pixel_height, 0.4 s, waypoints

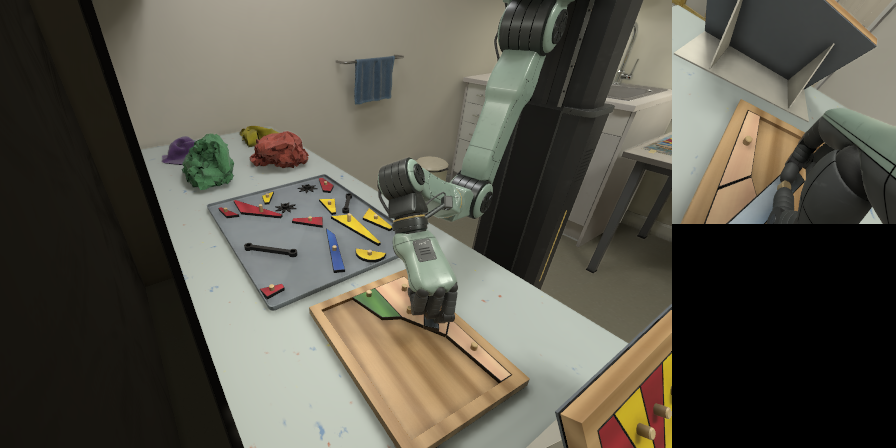R 170 500 475, 2 100 -4, 24 -4 -97, 0, tips 22 42 128, 25 67 130, 8 54 76, -13 51 67. Base. Camera 566, -1 53 85, 100 2 0

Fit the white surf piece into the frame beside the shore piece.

R457337063499447500500t501507497i501492496m500500500r500500500 B500500501
